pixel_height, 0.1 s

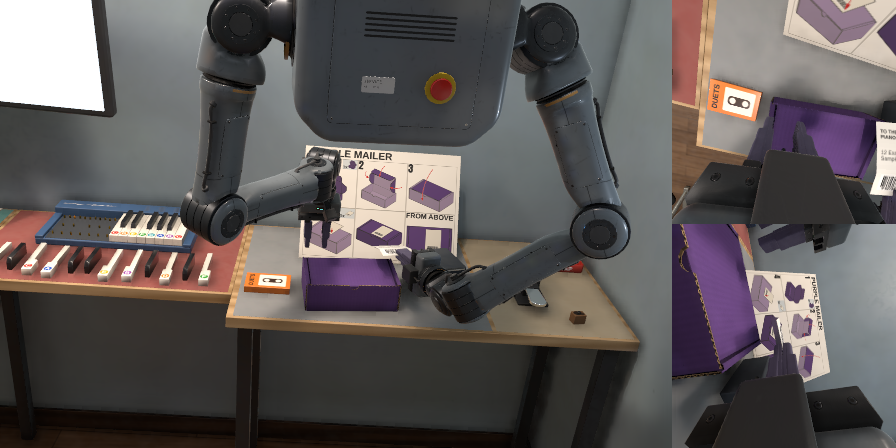R 209 704 1412, -39 5 92, -1 -100 5, 0. L 5 707 1462, -2 98 17, 100 0 10, 30. Base. Camera 835, 3 41 91, 100 -8 0

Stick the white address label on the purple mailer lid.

R385256130499505500499 L315240128
